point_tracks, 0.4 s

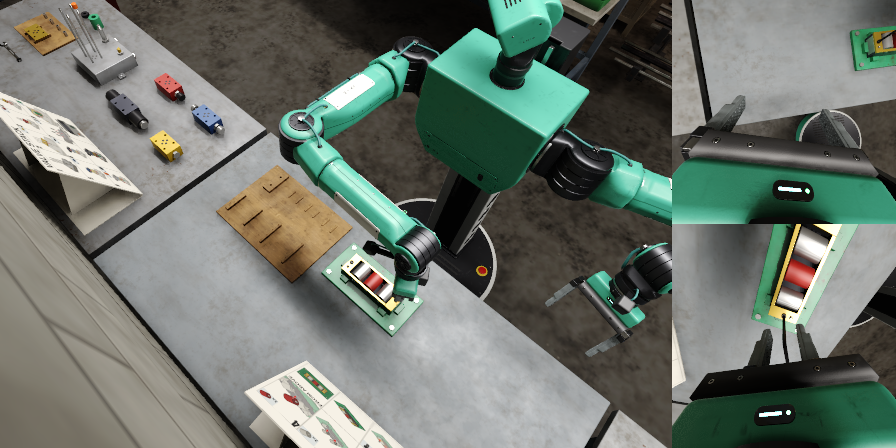R 153 153 1032, -2 50 87, 22 -84 49, 36. L 496 214 918, -47 64 61, -48 -76 44, 110. Base. Camera 1084, 2 -50 -86
0: (408.2, 266.9, 0.928)
1: (397.8, 298.6, 1.018)
2: (401.3, 277.1, 1.046)
10: (620.1, 293.8, 0.845)
11: (549.4, 298.7, 0.947)
12: (593.4, 352.3, 0.890)
base: (0.000, 0.000, 0.000)

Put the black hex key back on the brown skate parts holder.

0: (409.4, 263.6, 0.914)
1: (398.9, 296.2, 1.004)
2: (402.3, 274.4, 1.031)
10: (620.0, 293.6, 0.845)
11: (549.3, 298.6, 0.947)
12: (593.4, 352.2, 0.890)
